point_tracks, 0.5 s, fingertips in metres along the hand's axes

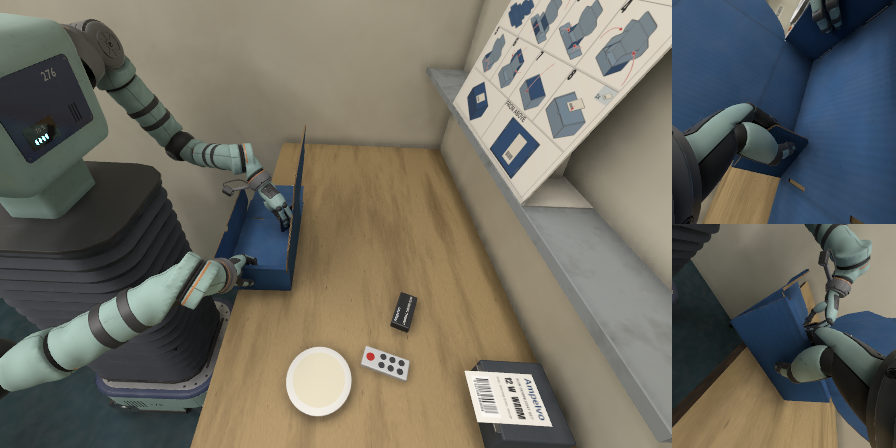R -190 135 678, 31 64 70, 1 -74 67, 4, tips 14 44 101, 18 61 105, 4 62 104. L -144 -5 839, 23 73 65, -73 -31 61, 0, tips 13 -38 102, 17 -47 104, 3 -47 104. Base. Camera 1405, 3 -73 -68
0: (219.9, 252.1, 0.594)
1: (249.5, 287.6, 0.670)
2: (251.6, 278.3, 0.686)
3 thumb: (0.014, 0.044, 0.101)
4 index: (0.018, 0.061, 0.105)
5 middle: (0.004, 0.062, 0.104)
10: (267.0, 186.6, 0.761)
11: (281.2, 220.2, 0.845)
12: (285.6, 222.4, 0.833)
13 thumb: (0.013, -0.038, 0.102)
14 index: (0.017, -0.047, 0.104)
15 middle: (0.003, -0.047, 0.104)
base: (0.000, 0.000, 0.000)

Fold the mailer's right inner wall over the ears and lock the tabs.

0: (220.3, 249.7, 0.593)
1: (250.1, 284.6, 0.671)
2: (251.8, 276.8, 0.684)
3 thumb: (0.016, 0.063, 0.090)
4 index: (0.017, 0.052, 0.102)
5 middle: (0.004, 0.057, 0.103)
10: (267.9, 188.7, 0.767)
11: (281.5, 221.9, 0.851)
12: (286.0, 224.2, 0.839)
13 thumb: (0.017, -0.055, 0.093)
14 index: (0.017, -0.027, 0.094)
15 middle: (0.003, -0.041, 0.101)
